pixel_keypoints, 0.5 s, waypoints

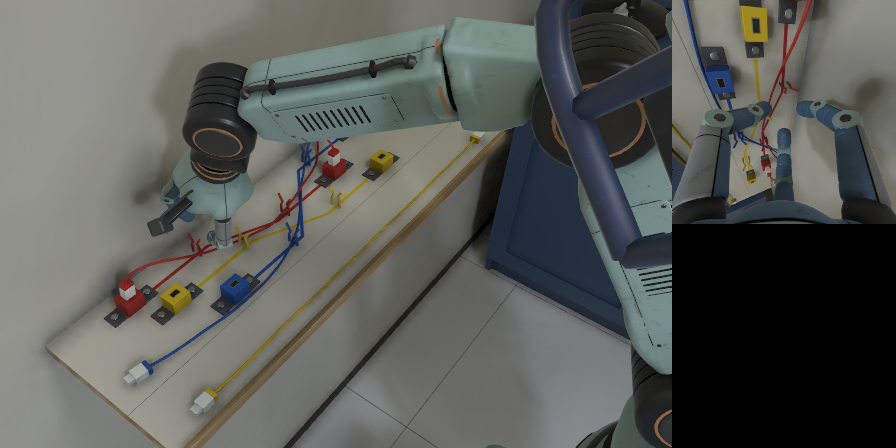R -168 -8 913, -23 41 88, -36 -88 32, 34, tips 0 -25 147, 22 13 147, -21 13 147. Base. Camera 728, 0 -71 -70

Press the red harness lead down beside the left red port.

R350442480353536481343476485t500500500i500500500m500500500 B500500500
